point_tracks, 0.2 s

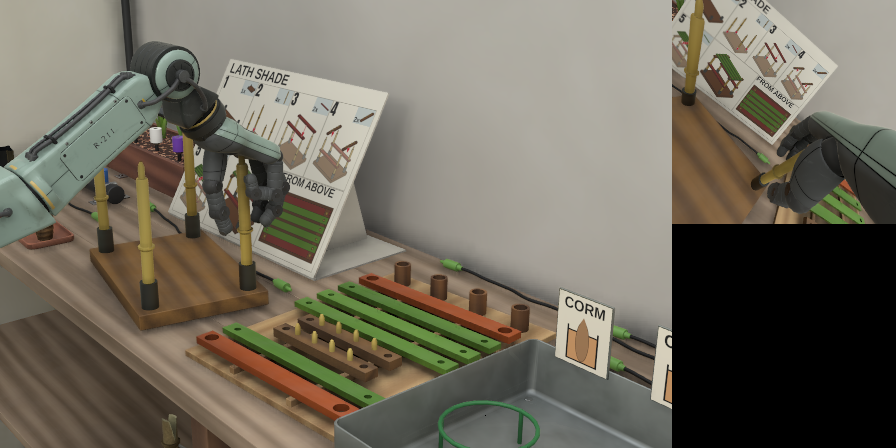R -134 -9 1397, 2 95 32, 75 -22 62, 44, tips 19 25 149, 31 88 150, 8 88 150, -13 50 76. Base. Camera 585, -1 -94 -33
0: (238.2, 135.6, 1.359)
1: (224.3, 221.5, 1.377)
2: (260.1, 211.9, 1.417)
3: (0.019, 0.025, 0.149)
4: (0.031, 0.088, 0.150)
5: (0.008, 0.088, 0.150)
6: (-0.013, 0.050, 0.076)
base: (0.000, 0.000, 0.000)

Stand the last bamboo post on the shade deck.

0: (238.1, 134.6, 1.359)
1: (224.1, 220.7, 1.377)
2: (260.4, 210.9, 1.417)
3: (0.019, 0.026, 0.149)
4: (0.031, 0.087, 0.150)
6: (-0.013, 0.048, 0.079)
